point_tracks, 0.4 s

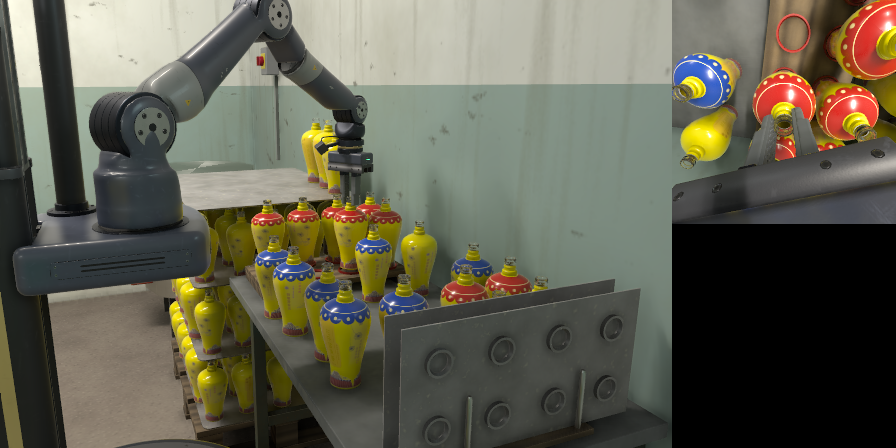R 36 -61 1467, 1 97 23, -75 -14 64, 21. Base. Camera 504, -1 -97 -23
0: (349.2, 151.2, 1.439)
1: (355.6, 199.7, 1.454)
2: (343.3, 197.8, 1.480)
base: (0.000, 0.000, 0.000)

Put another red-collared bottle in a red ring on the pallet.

0: (349.4, 155.7, 1.442)
1: (352.6, 203.5, 1.464)
2: (346.6, 202.6, 1.476)
